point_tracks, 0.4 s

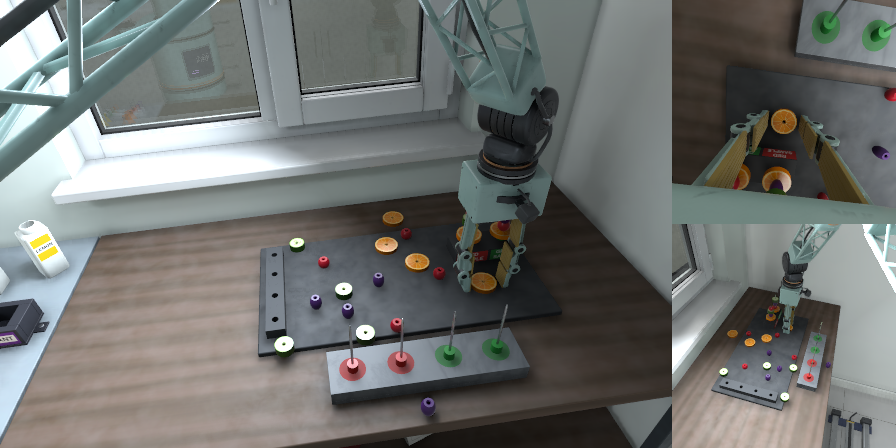R 289 100 857, 6 79 61, -99 12 -5, 62. Base. Camera 659, -7 -79 -61
0: (493.3, 225.8, 0.783)
1: (504.3, 271.8, 0.859)
2: (463.0, 277.0, 0.855)
base: (0.000, 0.000, 0.000)

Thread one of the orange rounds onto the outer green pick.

0: (493.3, 225.4, 0.783)
1: (498.9, 272.1, 0.857)
2: (468.6, 276.0, 0.855)
